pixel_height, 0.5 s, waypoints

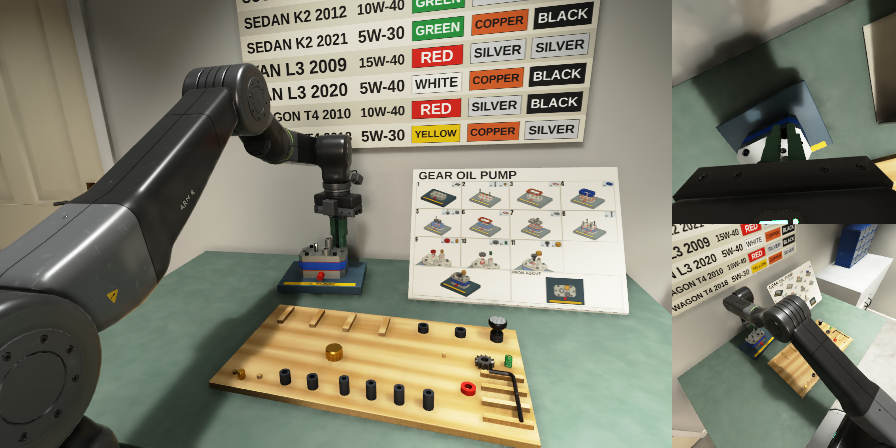R -8 315 922, -1 100 0, 85 1 -53, 9. Base. Camera 410, -1 28 96, 100 5 0

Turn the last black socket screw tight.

R340241095500602499492 B500500500
